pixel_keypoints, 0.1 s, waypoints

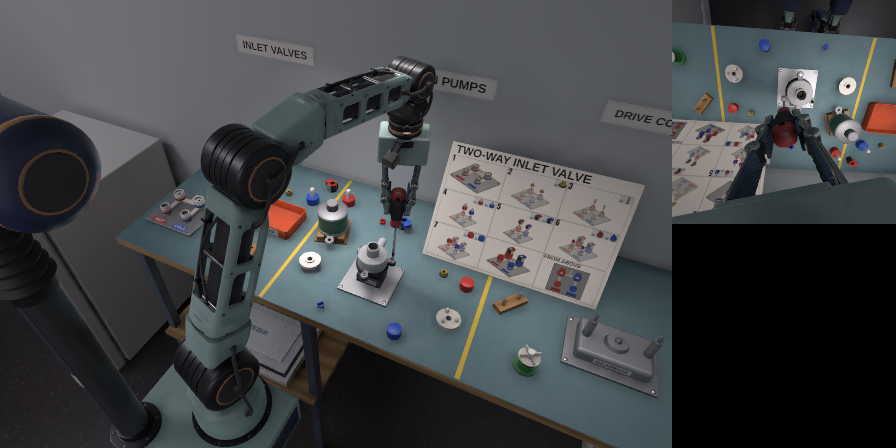R 132 -42 960, 2 74 67, -99 -8 12, 31. Base. Camera 868, -2 -74 -68

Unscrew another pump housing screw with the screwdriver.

R564399499563473497556466503 B500499500
